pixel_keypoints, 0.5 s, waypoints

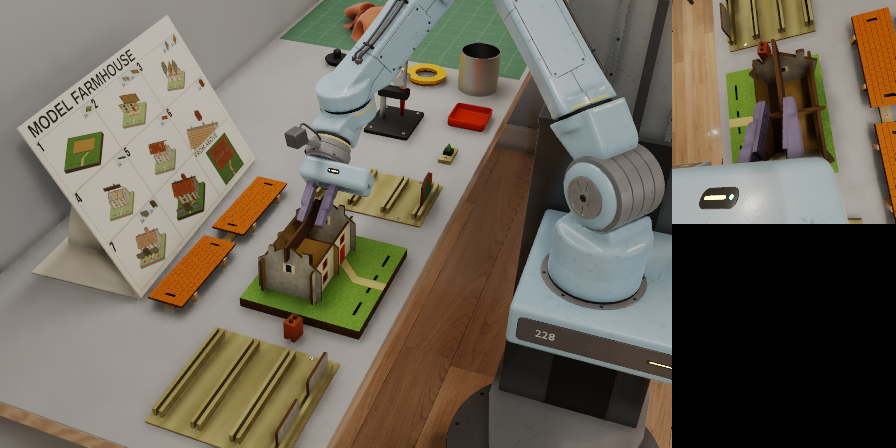R -43 -12 1266, -30 92 -23, -92 -23 31, 17. Base. Camera 838, 0 -81 -58

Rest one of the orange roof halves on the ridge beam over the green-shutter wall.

R487348487473463486450454486
